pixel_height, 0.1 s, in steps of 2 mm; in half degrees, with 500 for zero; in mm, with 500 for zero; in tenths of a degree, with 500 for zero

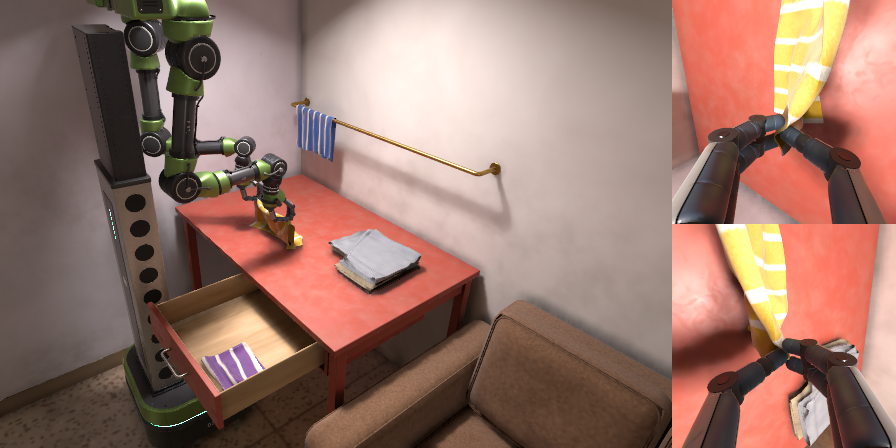R -155 825 1571, 40 85 33, 69 -52 50, 0, tips 0 -5 142, 12 6 144, -12 9 145. L -297 828 1747, 35 89 30, -67 46 -59, 0, tips 0 5 141, 12 -8 144, -12 -9 144. Base. Camera 1747, 2 47 88, 100 -4 0

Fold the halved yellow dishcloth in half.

R286210470504500496500t500515492i500488494m500486494 L256191469504501495500t500486493i500512495m500513494 B500500500
